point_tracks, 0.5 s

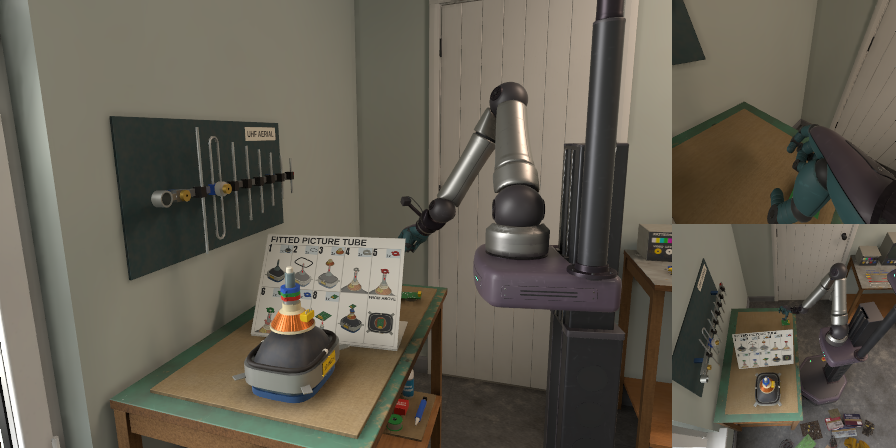R 193 100 1493, -54 82 17, 2 -18 98, 36, tips 15 12 110, 15 82 111, 6 44 74, -10 40 66, -22 39 59. Base. Camera 552, -3 -98 -18
0: (414.7, 223.3, 1.473)
1: (394.6, 255.5, 1.466)
2: (392.9, 251.3, 1.521)
3: (0.015, 0.012, 0.110)
4: (0.015, 0.082, 0.111)
5: (0.006, 0.044, 0.074)
6: (-0.010, 0.040, 0.066)
7: (-0.022, 0.039, 0.059)
base: (0.000, 0.000, 0.000)

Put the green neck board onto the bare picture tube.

0: (440.0, 249.1, 1.482)
1: (418.0, 279.9, 1.490)
2: (419.2, 274.9, 1.543)
3: (0.015, 0.011, 0.111)
5: (0.006, 0.044, 0.075)
7: (-0.021, 0.039, 0.059)
